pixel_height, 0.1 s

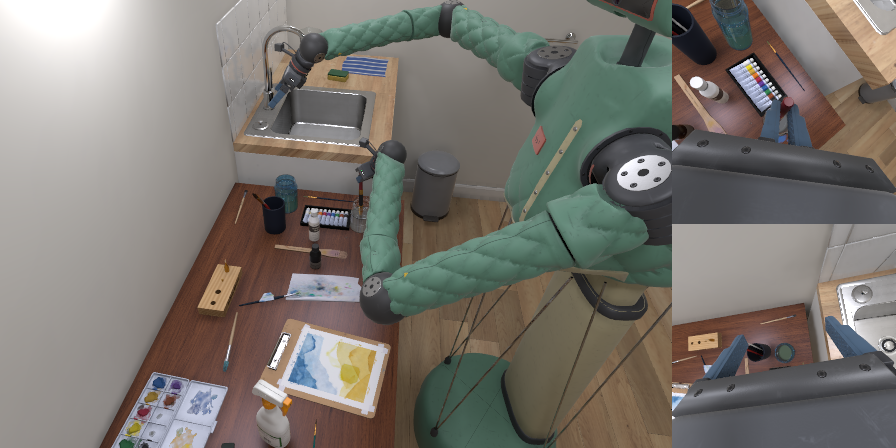R -183 694 1421, -61 79 5, 8 0 100, 109. L 111 908 1262, -35 78 51, 82 0 57, 12. Base. Camera 1130, 2 66 75, 100 -2 0

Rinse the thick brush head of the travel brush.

R275095436 L360177222500500500488 B500500500
